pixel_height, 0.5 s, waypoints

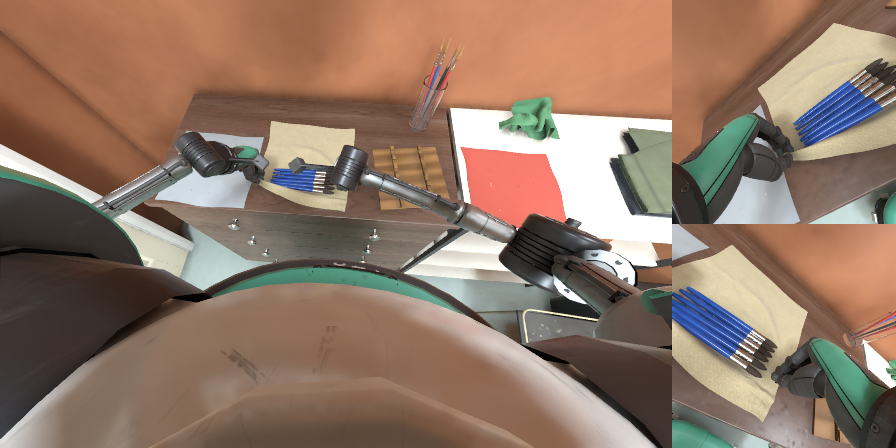R 16 531 329, -1 100 -9, 11 9 99, 0, tips 17 48 124, 26 48 125, 7 46 125, -10 43 56, -22 42 51. L -224 533 357, -1 100 -9, -11 -9 -99, 0, tips 16 -43 123, 23 -54 125, 7 -53 124, -10 -43 56, -22 -42 51. Base. Head 9 66. Camera 719, 0 92 38, 100 0 0

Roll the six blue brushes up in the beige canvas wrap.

R342181197493500501500t498499499i498501500m499504501r500498505l501499505 L256173195492500501501t501485494i499509497m499506497r500500500l500500500 E499500
